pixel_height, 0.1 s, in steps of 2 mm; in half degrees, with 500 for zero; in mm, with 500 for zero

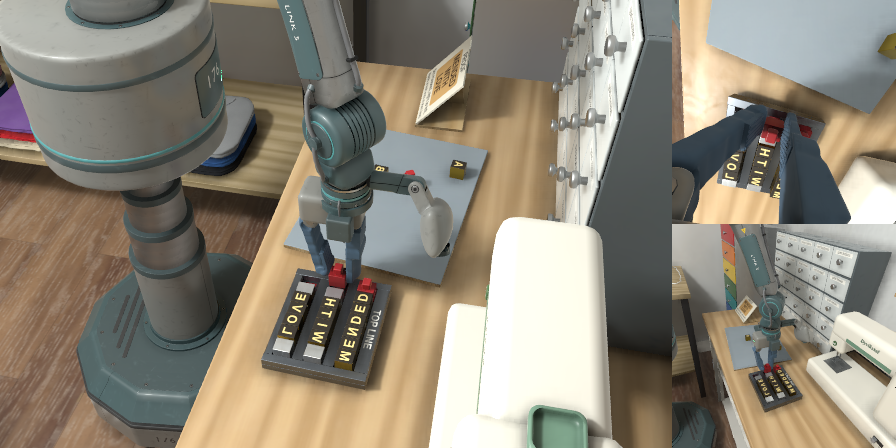R 0 772 696, 1 100 0, 97 -1 -25, 23. Camera 1581, -2 70 71, 100 2 0

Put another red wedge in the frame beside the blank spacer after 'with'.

R347269403500500500477
